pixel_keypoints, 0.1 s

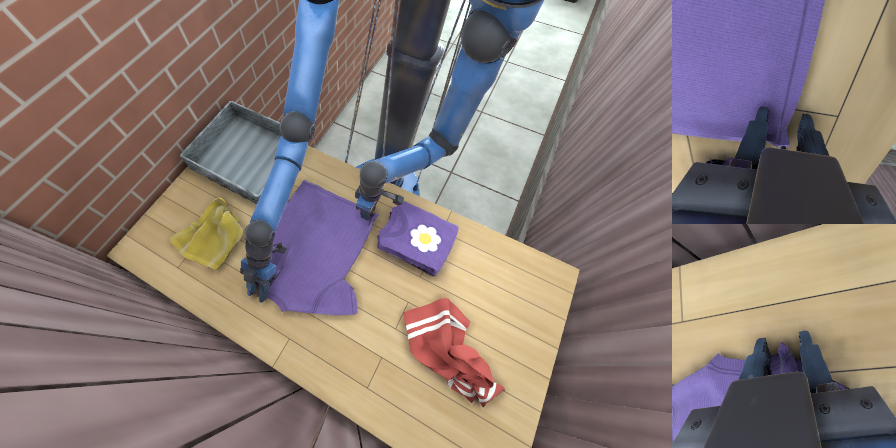R -241 214 958, -16 84 51, -87 -36 33, 35. L 110 -43 1067, 3 41 91, 51 -79 34, 35. Base. Camera 977, -3 -41 -91

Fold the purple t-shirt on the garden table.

R422556494428607494414596494 L533451494
